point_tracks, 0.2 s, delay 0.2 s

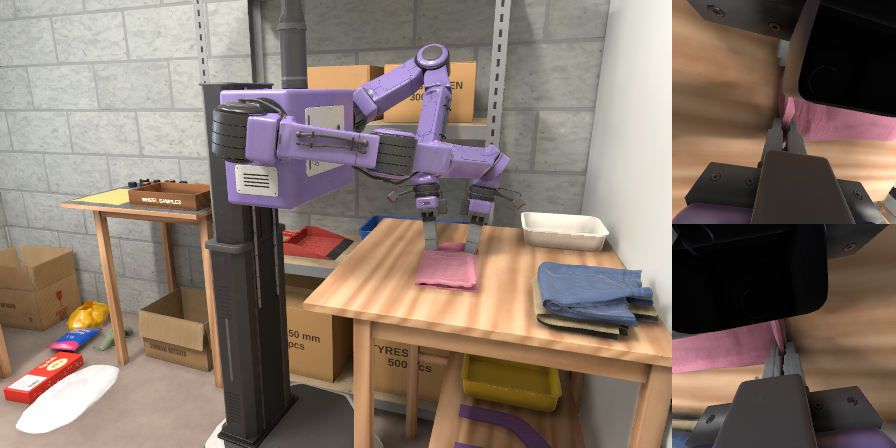R 335 59 1136, -16 97 18, 28 -13 95, 7. L 241 55 1157, 8 100 2, -28 4 -96, 9. Base. Camera 393, -1 -96 -28
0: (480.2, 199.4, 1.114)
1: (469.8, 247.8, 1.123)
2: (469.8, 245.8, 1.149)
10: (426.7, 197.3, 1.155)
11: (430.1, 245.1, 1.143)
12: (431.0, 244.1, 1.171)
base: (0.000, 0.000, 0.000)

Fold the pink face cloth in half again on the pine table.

0: (480.5, 193.4, 1.090)
1: (469.8, 242.6, 1.107)
2: (469.8, 239.9, 1.133)
10: (425.9, 190.7, 1.129)
11: (429.8, 239.5, 1.128)
12: (430.6, 238.0, 1.152)
